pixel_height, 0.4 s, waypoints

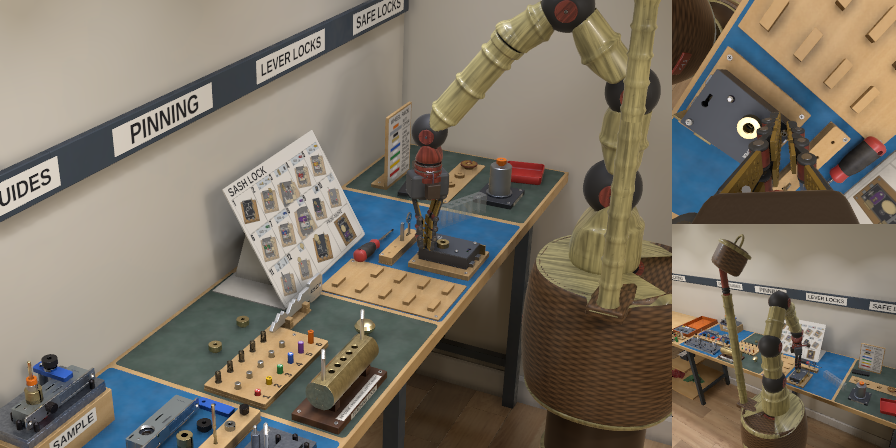R 213 1073 2160, 0 100 0, -97 0 -26, 7. Base. Camera 1137, 0 43 90, 100 0 0

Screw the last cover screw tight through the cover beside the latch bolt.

R422239065500614500493 B500500500
